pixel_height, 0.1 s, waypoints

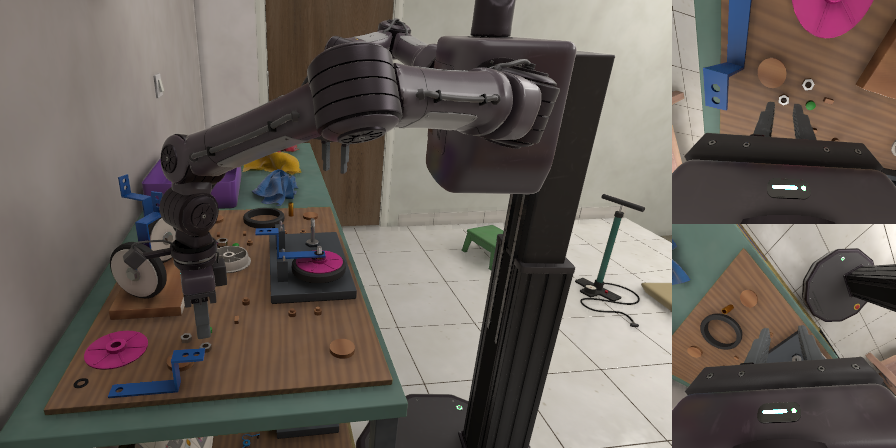R 5 347 1173, 0 100 0, 90 0 -45, 41. L -214 467 636, 0 100 0, -33 0 94, 26. Base. Camera 531, 1 40 92, 100 -2 0

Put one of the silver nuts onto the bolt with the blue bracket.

R334166184499500500500 L202327056501502500500 B500500500
